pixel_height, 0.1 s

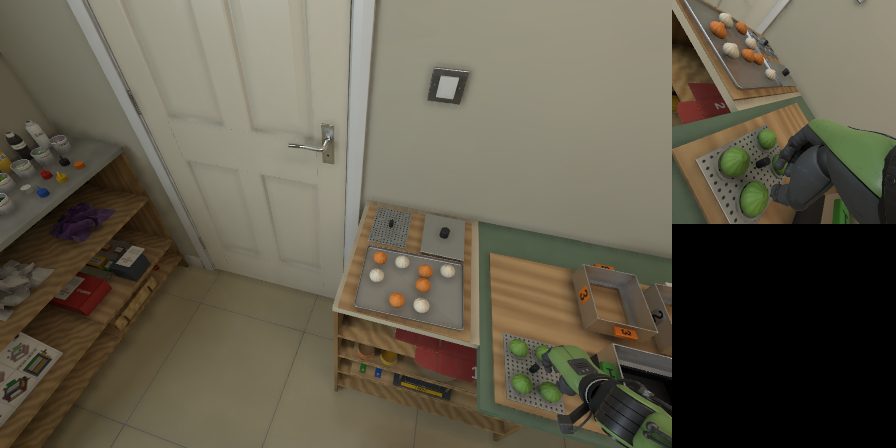R 476 743 230, 28 96 6, -5 -4 100, 18, tips 15 30 124, 23 64 125, 6 63 125, -10 40 66. Base. Camera 821, 0 74 67, 100 0 0

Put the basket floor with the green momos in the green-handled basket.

R553374077502517504501t500499500i501499500m501501500r500500500 B500500500
